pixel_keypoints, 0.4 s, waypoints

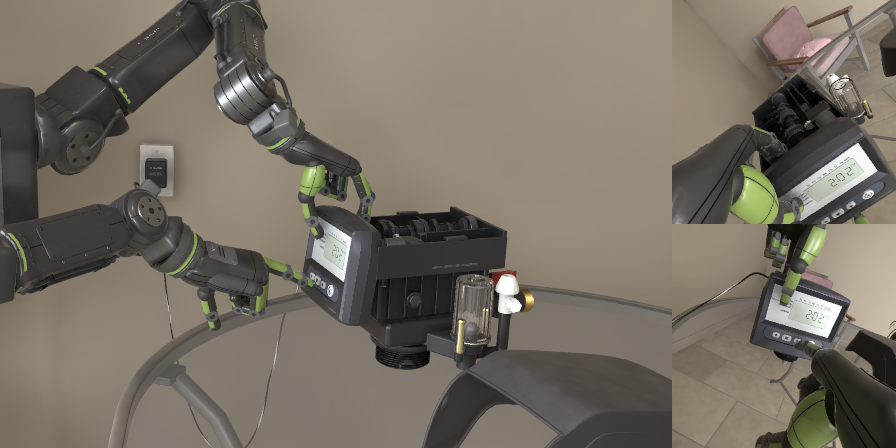R -117 120 1273, 12 79 61, 97 -23 11, 70, tips 18 4 125, 26 137 104, 6 40 64, -9 38 59, -21 37 54. L 2 2 1324, 8 95 30, -93 18 -32, 41, tips 15 -20 124, 24 -76 125, 6 -75 125, -10 -43 56, -22 -42 51. Camera 520, 4 -97 -25

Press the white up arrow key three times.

R386528495368646495438621495t500501500i500501500m500500500r500500500l500500500 L492373500484506502516496499t500499500i500501500m500500500r501501500l501501500
